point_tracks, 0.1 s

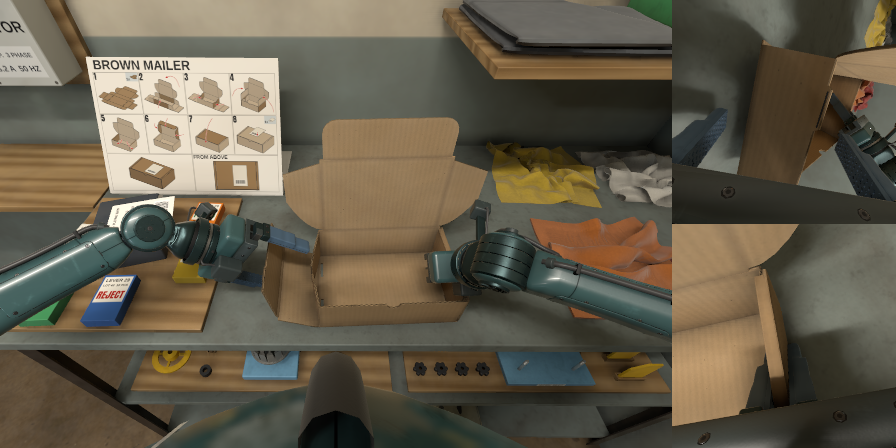R 200 84 602, -2 18 98, 100 -4 3, 9. L -91 70 547, 79 31 53, 60 -58 -55, 109. Base. Head 0 46. Camera 514, 0 -70 -72
0: (470.0, 264.4, 0.484)
1: (434.3, 268.1, 0.601)
2: (449.9, 267.4, 0.602)
10: (211.5, 244.7, 0.483)
11: (302.4, 243.2, 0.512)
12: (263.3, 282.6, 0.582)
base: (0.000, 0.000, 0.000)
head: (0.000, 0.799)

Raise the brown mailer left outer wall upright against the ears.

0: (467.4, 269.6, 0.490)
1: (432.6, 271.3, 0.608)
2: (447.3, 270.7, 0.609)
10: (223.4, 248.1, 0.491)
11: (312.6, 244.6, 0.516)
12: (274.8, 284.3, 0.588)
head: (0.002, 0.798)
